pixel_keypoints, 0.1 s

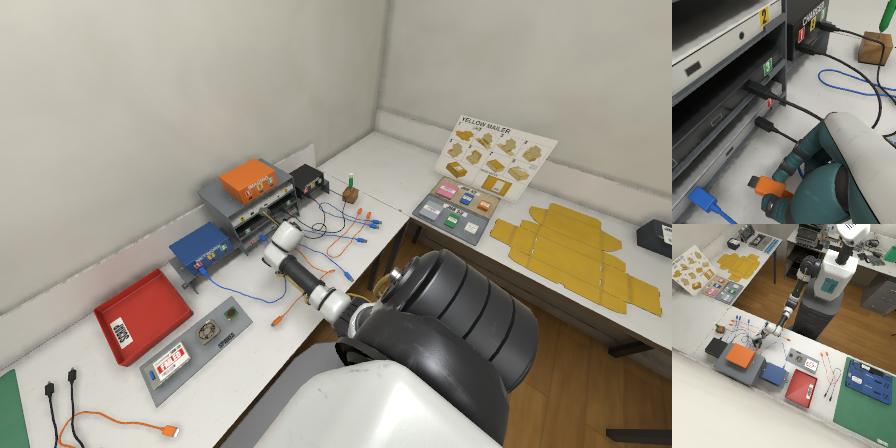R -204 40 860, -54 40 74, 46 -60 66, 7, tips 17 28 125, 16 54 125, 6 45 63, -10 43 56, -22 42 50. Base. Head -50 48. Camera 748, 0 -67 -75

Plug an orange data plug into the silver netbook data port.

R455497519443513531446510521t500513497i502488496m500500500r500501500l500500500 B500500500 E501500
